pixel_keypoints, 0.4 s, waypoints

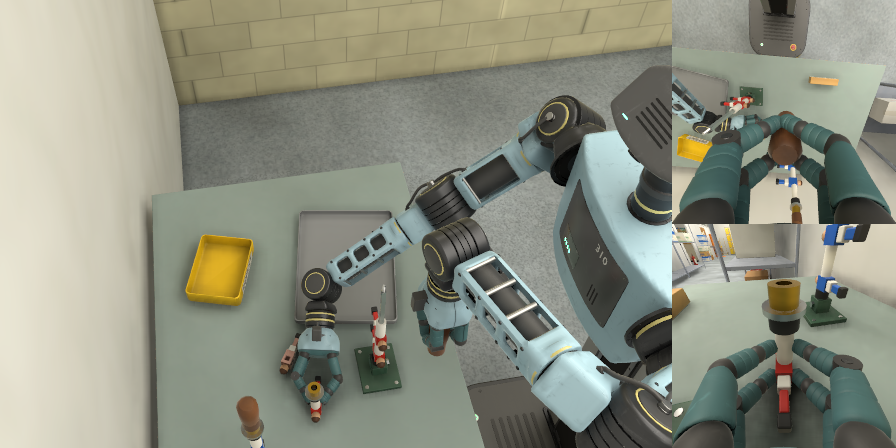R -38 339 1461, -4 95 -29, -100 -3 4, 12, tips 18 -13 130, 19 15 131, -19 14 131, -19 -14 131. L 155 165 1137, 1 60 80, 23 78 -58, 0, tips 21 3 127, 19 -8 130, -19 -5 128, -19 6 129. Base. Camera 1403, -1 -60 -80

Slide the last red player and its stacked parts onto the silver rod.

R483634460486728459475727459t500514493i500475487m500475488r500524488 L609596500602668500598651500t497478485i500539467m500535469r500463468 B500500500
